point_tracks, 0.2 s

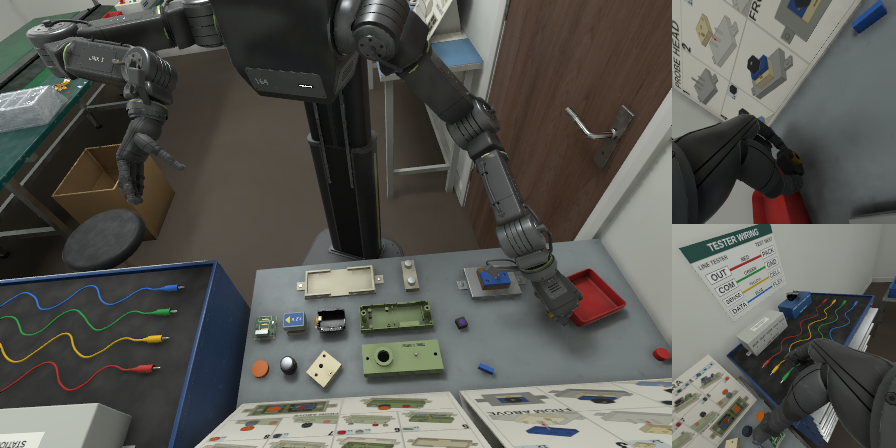R -316 -73 609, 57 82 -3, -82 57 -2, 81, tips 13 -10 103, 18 89 104, 3 90 105, -11 90 102, -24 88 86. L 458 184 729, 49 49 72, -30 -68 67, 20, tips 13 -16 104, 13 -60 105, 6 -37 54, -8 -34 49, -18 -33 44. Base. Camera 1563, -13 -64 -76
0: (117.0, 125.3, 0.612)
1: (178.6, 165.1, 0.610)
2: (130.6, 197.5, 0.608)
3: (0.013, -0.010, 0.103)
4: (0.018, 0.089, 0.104)
5: (0.003, 0.090, 0.105)
6: (-0.011, 0.090, 0.102)
7: (-0.024, 0.088, 0.086)
10: (550.9, 290.4, 0.643)
11: (546.8, 302.7, 0.742)
12: (560.7, 318.8, 0.715)
13: (0.013, -0.016, 0.104)
14: (0.013, -0.060, 0.105)
15: (0.006, -0.037, 0.054)
16: (-0.008, -0.034, 0.049)
17: (-0.018, -0.033, 0.044)
base: (0.000, 0.000, 0.000)

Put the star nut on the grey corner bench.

0: (117.0, 125.3, 0.612)
1: (178.6, 165.1, 0.610)
2: (130.7, 197.5, 0.608)
10: (529.5, 299.5, 0.652)
11: (543.8, 308.3, 0.736)
12: (551.7, 318.9, 0.719)
13: (0.015, -0.035, 0.100)
14: (0.015, -0.042, 0.100)
15: (0.005, -0.037, 0.053)
16: (-0.008, -0.035, 0.048)
17: (-0.018, -0.034, 0.043)
